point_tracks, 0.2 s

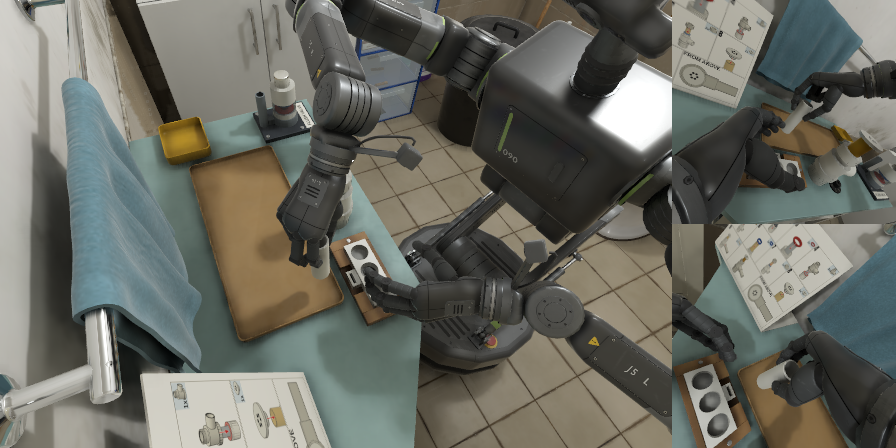R -25 40 577, 0 59 81, -51 70 -51, 23, tips 15 27 124, 23 65 125, 4 65 125, -10 40 59, -21 40 53. L 96 60 592, -54 -45 71, 83 -44 35, 86, tips 15 4 124, 21 -97 126, 4 -97 125, -12 -97 122, -27 -97 106. Base. Camera 1392, 4 -57 -82
0: (315.4, 199.8, 0.480)
1: (326.0, 238.7, 0.588)
2: (311.6, 258.7, 0.566)
3: (0.015, 0.027, 0.124)
4: (0.023, 0.065, 0.125)
5: (0.004, 0.065, 0.125)
6: (-0.010, 0.040, 0.059)
7: (-0.021, 0.040, 0.053)
10: (451.9, 306.2, 0.507)
11: (419.2, 245.2, 0.610)
12: (368.7, 276.7, 0.573)
13: (0.015, 0.004, 0.124)
14: (0.021, -0.097, 0.126)
15: (0.004, -0.097, 0.125)
16: (-0.012, -0.097, 0.122)
17: (-0.027, -0.097, 0.106)
base: (0.000, 0.000, 0.000)

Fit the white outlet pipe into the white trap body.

0: (306.9, 156.4, 0.430)
1: (324.8, 214.7, 0.529)
2: (313.5, 227.9, 0.516)
3: (0.019, 0.066, 0.107)
4: (0.020, 0.045, 0.117)
5: (0.005, 0.046, 0.116)
6: (-0.010, 0.041, 0.057)
7: (-0.021, 0.041, 0.052)
10: (432.0, 287.6, 0.513)
11: (408.3, 233.0, 0.622)
12: (355.3, 259.7, 0.588)
13: (0.015, 0.004, 0.125)
15: (0.004, -0.098, 0.126)
16: (-0.013, -0.098, 0.122)
